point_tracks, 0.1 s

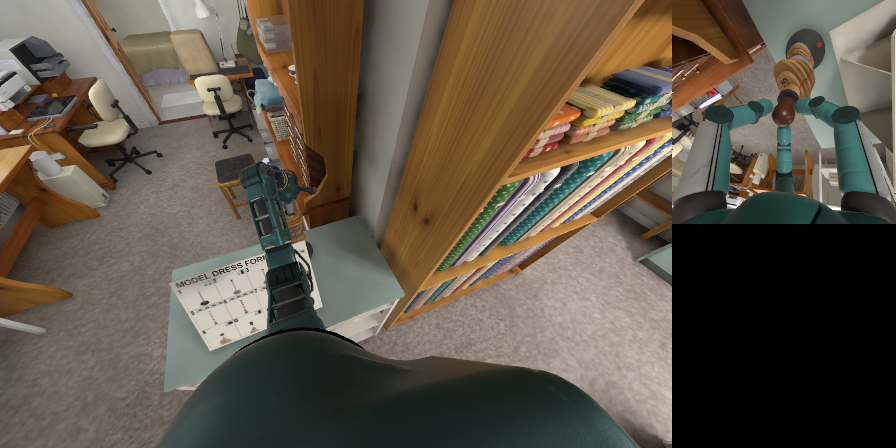R -170 -66 782, -10 41 91, -61 69 -38, 32, tips 0 -24 152, 21 12 152, -21 12 152. Base. Head -24 52. Camera 1682, 0 -61 -79
0: (282.4, 184.7, 0.674)
1: (291.5, 199.2, 0.792)
2: (281.1, 209.1, 0.773)
3: (0.000, -0.024, 0.152)
4: (0.021, 0.012, 0.152)
5: (-0.021, 0.012, 0.152)
base: (0.000, 0.000, 0.000)
head: (-0.421, 0.910)

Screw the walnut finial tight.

0: (286.7, 182.9, 0.679)
1: (289.1, 197.8, 0.796)
2: (284.1, 210.1, 0.770)
3: (0.000, -0.025, 0.152)
4: (0.022, 0.013, 0.152)
5: (-0.022, 0.012, 0.152)
